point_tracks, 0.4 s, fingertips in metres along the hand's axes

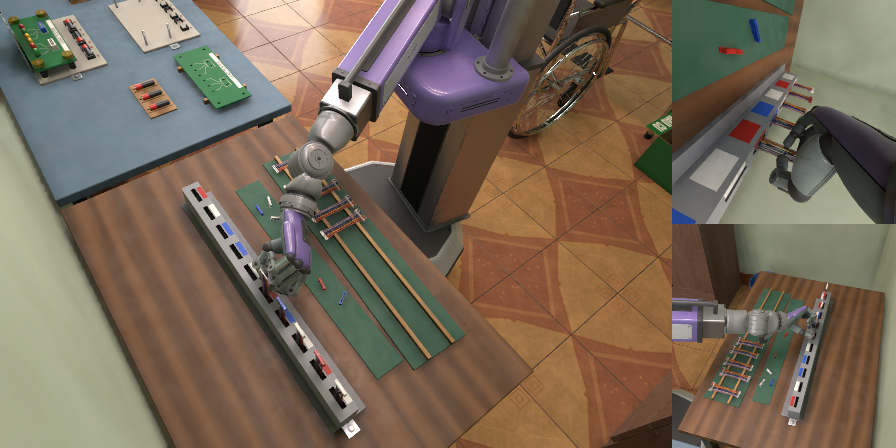R -126 106 780, -75 66 2, 59 68 -44, 0, tips 17 33 104, 18 61 104, 6 35 81, -9 30 74, -18 31 66. Base. Camera 1593, 7 -58 -81
0: (313.9, 238.8, 0.777)
1: (258.1, 280.8, 0.784)
2: (264.2, 289.5, 0.775)
3 thumb: (0.017, 0.033, 0.104)
4 index: (0.018, 0.061, 0.104)
5 middle: (0.006, 0.035, 0.081)
6 ring: (-0.009, 0.030, 0.074)
7 little: (-0.018, 0.031, 0.066)
base: (0.000, 0.000, 0.000)

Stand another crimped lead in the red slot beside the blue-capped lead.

0: (314.3, 245.0, 0.795)
1: (259.2, 285.7, 0.800)
2: (265.3, 294.5, 0.791)
3 thumb: (0.017, 0.034, 0.104)
4 index: (0.019, 0.060, 0.104)
5 middle: (0.006, 0.035, 0.082)
6 ring: (-0.009, 0.030, 0.073)
7 little: (-0.017, 0.032, 0.067)
